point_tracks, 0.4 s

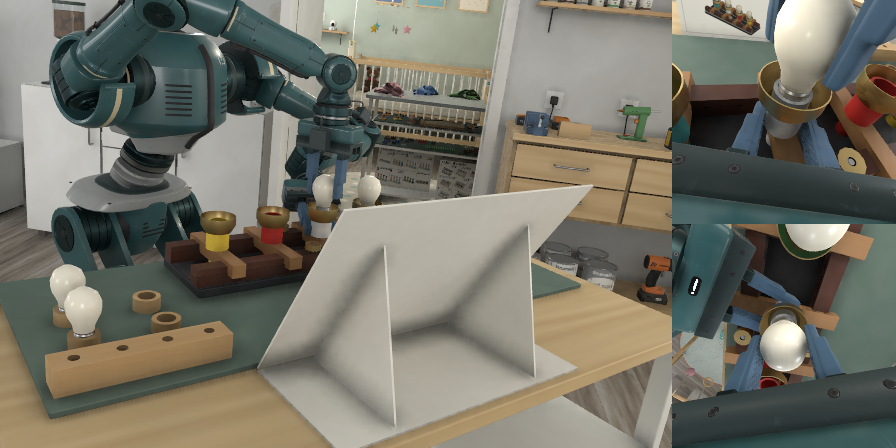R -21 -63 1174, -10 95 29, 87 23 -44, 43. L -29 7 1201, 19 65 -74, -96 -2 -27, 37. Base. Camera 444, 10 -95 -30
0: (330.1, 122.5, 1.138)
1: (308.9, 184.7, 1.188)
2: (338.9, 191.8, 1.160)
10: (308.7, 187.7, 1.289)
11: (304.4, 226.7, 1.194)
12: (334.0, 227.1, 1.209)
base: (0.000, 0.000, 0.000)

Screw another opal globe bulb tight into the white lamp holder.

0: (330.5, 123.1, 1.139)
1: (314.9, 185.1, 1.194)
2: (332.8, 192.7, 1.154)
10: (308.7, 187.7, 1.289)
11: (306.9, 226.8, 1.195)
12: (331.4, 227.1, 1.207)
